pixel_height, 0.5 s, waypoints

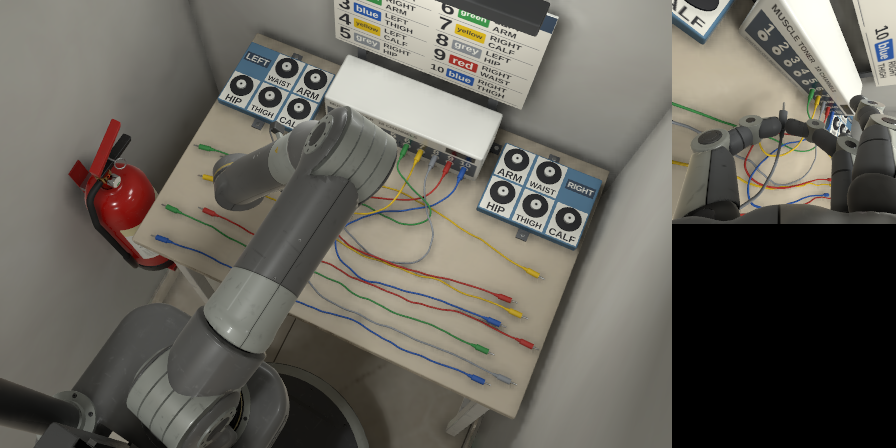R -40 1368 660, 60 67 44, 75 -66 -4, 4, tips 0 -16 159, 30 94 176, 0 11 161, -30 95 176. Base. Camera 1470, -3 93 36, 100 3 0

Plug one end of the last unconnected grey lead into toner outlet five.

R377157069518521480496t500516489m500475483r500500500
